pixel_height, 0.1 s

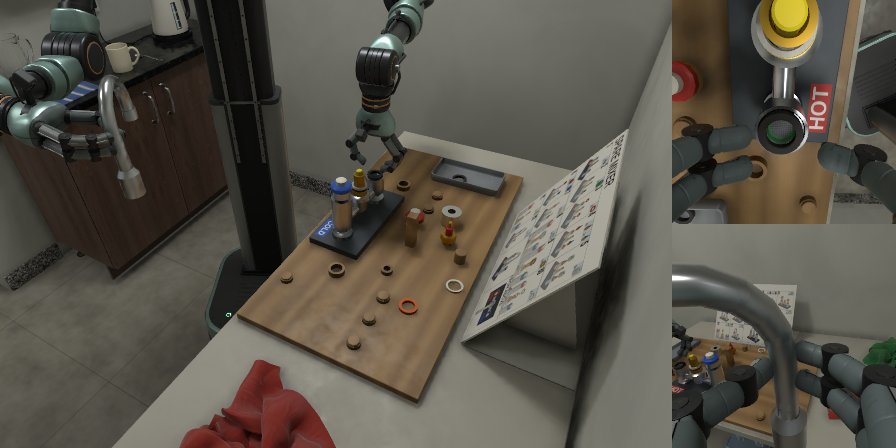R -353 350 640, 97 17 -18, -19 0 -98, 13, tips 0 -15 144, 12 15 145, -12 14 145. L 71 597 927, 0 100 0, -86 0 51, 42, tips 0 31 131, 12 -28 130, -12 -28 130. Base. Camera 717, -2 64 77, 100 3 0

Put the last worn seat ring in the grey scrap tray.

R109137368500500500487t500531482i500471485m500471485 L374166120500500500502t500500499i500498501m500498501 B500500500
